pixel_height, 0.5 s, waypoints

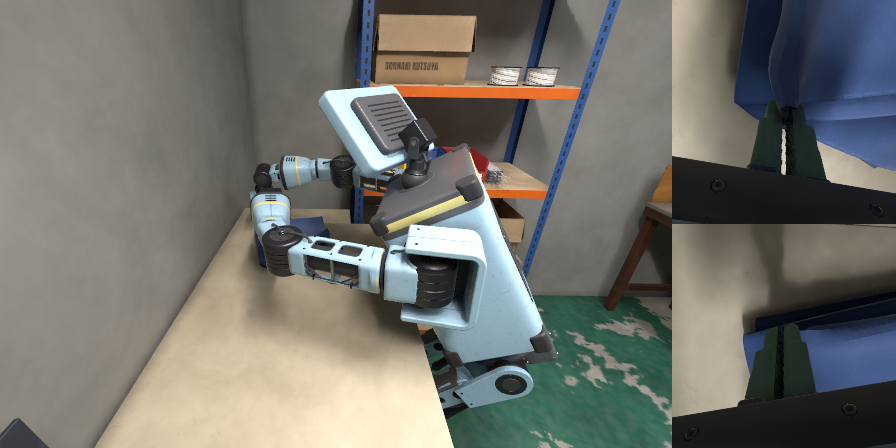R -293 599 1249, -10 97 23, 96 3 29, 3. L -219 598 1000, -9 98 20, 96 3 29, 5. Base. Camera 676, 1 45 89, 100 -1 0

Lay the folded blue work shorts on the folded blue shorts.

R262217072500500501497 L269248072499500503499 B500500500
